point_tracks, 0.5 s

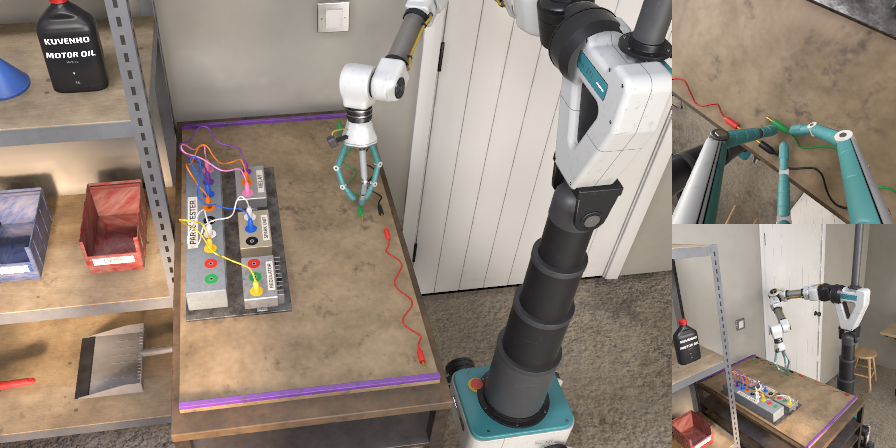R 59 -64 1758, 3 87 49, -15 -48 86, 21, tips 0 -17 199, 14 8 199, -14 8 199. Base. Camera 1229, 2 -72 -70
0: (358.7, 151.2, 1.699)
1: (360.7, 200.4, 1.741)
2: (357.7, 192.8, 1.776)
3: (0.000, -0.017, 0.199)
4: (0.014, 0.008, 0.199)
5: (-0.014, 0.008, 0.199)
base: (0.000, 0.000, 0.000)

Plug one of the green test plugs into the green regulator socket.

0: (359.1, 161.7, 1.719)
1: (361.7, 211.8, 1.746)
2: (358.8, 205.8, 1.783)
4: (0.015, 0.009, 0.199)
